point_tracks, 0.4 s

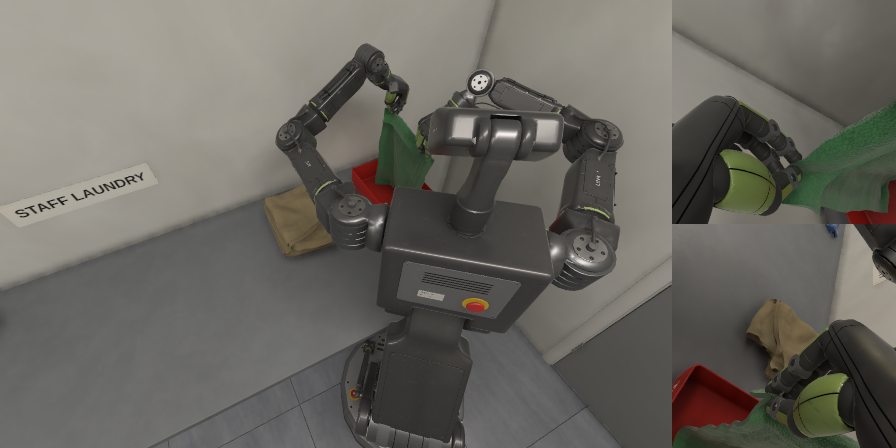R 273 -211 978, -3 53 85, -92 32 -24, 0, tips 16 38 125, 22 51 126, 4 51 126, -13 47 122, -27 48 109. L 185 -371 1077, -2 51 86, -88 39 -26, 0, tips 19 -45 122, 24 -59 126, 4 -53 124, -13 -49 122, -28 -51 109. Base. Camera 973, -4 -64 -77
0: (439.5, 119.4, 0.876)
1: (430.1, 150.7, 0.980)
2: (424.4, 152.5, 0.976)
3: (0.016, 0.038, 0.125)
4: (0.022, 0.051, 0.126)
5: (0.004, 0.051, 0.126)
6: (-0.013, 0.047, 0.122)
7: (-0.027, 0.048, 0.109)
10: (398.6, 76.1, 0.974)
11: (389.1, 110.0, 1.074)
12: (394.3, 108.1, 1.080)
13: (0.019, -0.045, 0.122)
14: (0.024, -0.059, 0.126)
15: (0.004, -0.053, 0.124)
16: (-0.013, -0.049, 0.122)
17: (-0.028, -0.051, 0.109)
base: (0.000, 0.000, 0.000)

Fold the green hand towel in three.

0: (435.5, 125.2, 0.883)
1: (426.6, 155.7, 0.987)
2: (420.9, 157.6, 0.982)
3: (0.020, 0.073, 0.107)
4: (0.019, 0.030, 0.116)
5: (0.005, 0.042, 0.121)
10: (394.8, 82.0, 0.982)
11: (385.6, 115.1, 1.082)
12: (390.7, 113.3, 1.088)
13: (0.019, -0.068, 0.110)
14: (0.019, -0.039, 0.118)
15: (0.005, -0.046, 0.121)
17: (-0.028, -0.052, 0.109)
